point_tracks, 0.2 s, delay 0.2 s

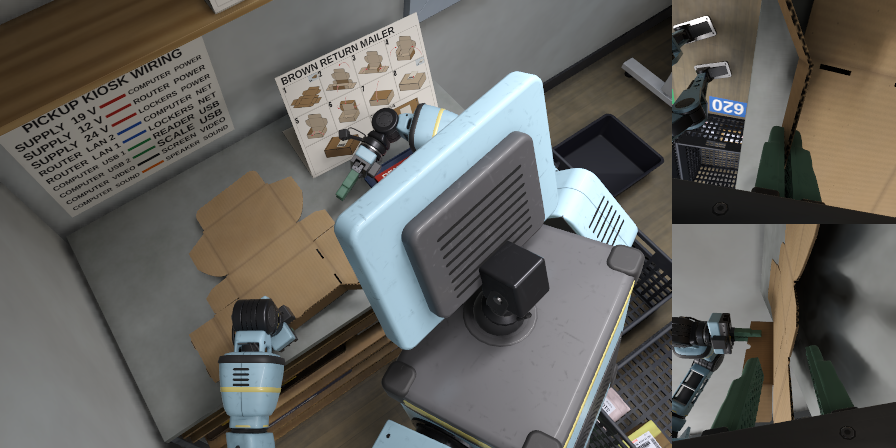R 14 -75 1422, -56 83 -5, 3 7 100, 40. L -113 241 1306, 22 29 93, -56 -74 36, 2. Base. Camera 2134, -6 -47 -88
0: (367.4, 153.4, 1.427)
1: (340.4, 191.4, 1.392)
2: (340.8, 194.4, 1.452)
10: (268.5, 321.5, 1.195)
11: (283.0, 324.3, 1.310)
12: (288.2, 332.2, 1.302)
base: (0.000, 0.000, 0.000)

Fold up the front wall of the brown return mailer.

0: (368.2, 160.4, 1.446)
1: (338.5, 195.1, 1.408)
2: (341.2, 200.5, 1.466)
10: (268.4, 321.7, 1.196)
11: (283.7, 324.8, 1.311)
12: (288.3, 331.9, 1.304)
